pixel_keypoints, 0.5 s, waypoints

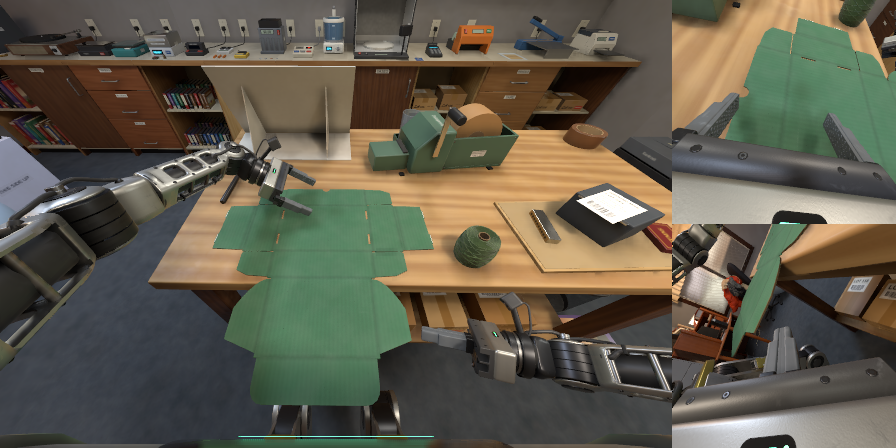R 176 211 428, -93 -5 36, 37 -2 93, 0. L -73 -78 604, 85 36 39, -2 75 -66, 110. Base. Head 0 49. Camera 438, 0 -66 -75

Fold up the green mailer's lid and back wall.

R637686505566667503566660503 L430439533470492533474444529 B500500500 E499500
